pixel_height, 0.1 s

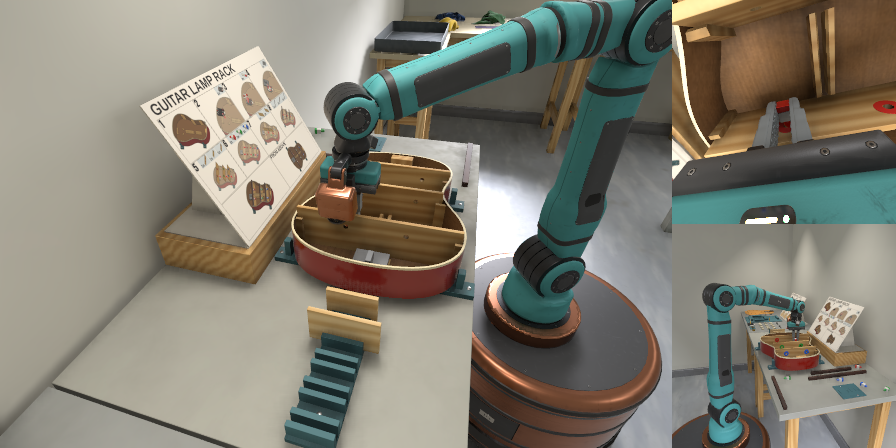R 21 476 670, 0 100 0, 96 0 -30, 15. Camera 549, -1 60 80, 100 2 0

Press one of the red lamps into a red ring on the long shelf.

R349216073500500500493
